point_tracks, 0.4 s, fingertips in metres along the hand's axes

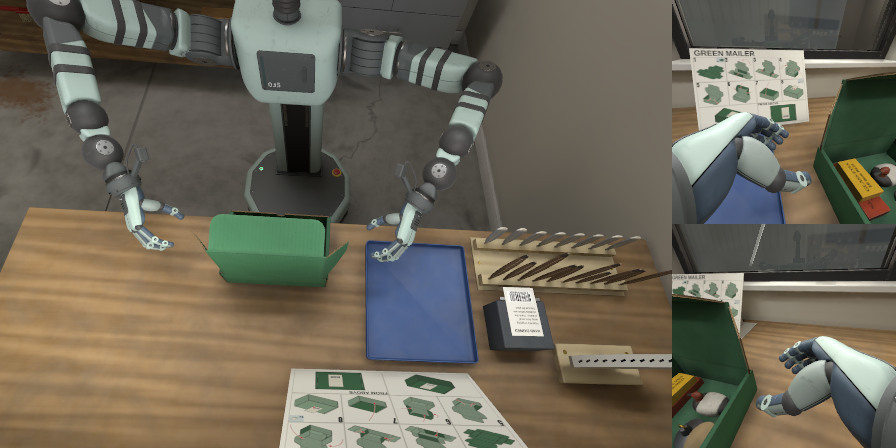R -353 12 736, 70 41 58, -17 89 -42, 54, tips 13 6 104, 18 73 106, 4 72 105, -10 73 102. L 84 37 759, -80 34 49, -13 -90 41, 54, tips 12 -7 104, 18 -73 105, 4 -73 105, -11 -73 102. Base. Camera 1687, 7 -41 -91
0: (112.1, 204.4, 0.666)
1: (178.4, 213.6, 0.752)
2: (165.8, 244.3, 0.721)
3 thumb: (0.013, 0.006, 0.104)
4 index: (0.018, 0.073, 0.106)
5 middle: (0.004, 0.072, 0.105)
6 ring: (-0.010, 0.073, 0.102)
10: (422.6, 221.2, 0.700)
11: (369.7, 224.5, 0.774)
12: (375.5, 255.0, 0.744)
13 thumb: (0.012, -0.007, 0.104)
14 index: (0.018, -0.073, 0.105)
15 middle: (0.004, -0.073, 0.105)
16 ring: (-0.011, -0.073, 0.102)
base: (0.000, 0.000, 0.000)

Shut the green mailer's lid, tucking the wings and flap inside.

0: (95.6, 246.7, 0.621)
1: (166.1, 236.5, 0.714)
2: (165.2, 269.9, 0.684)
3 thumb: (0.013, 0.007, 0.104)
10: (427.0, 262.3, 0.655)
11: (374.7, 247.5, 0.739)
12: (368.8, 279.4, 0.706)
13 thumb: (0.013, -0.007, 0.104)
14 index: (0.018, -0.072, 0.105)
15 middle: (0.004, -0.072, 0.105)
16 ring: (-0.010, -0.072, 0.102)
